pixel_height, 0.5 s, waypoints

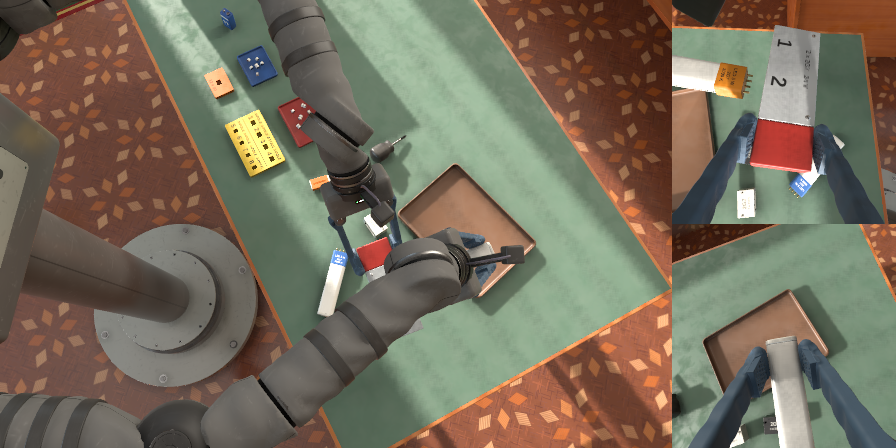R 229 836 166, 51 81 27, 35 9 -93, 30. L 62 843 166, 26 80 -55, -93 7 -35, 54. Camera 1055, -1 97 25, 100 1 0

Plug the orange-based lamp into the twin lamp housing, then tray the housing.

R471258217500500501490 L376256212500500500490
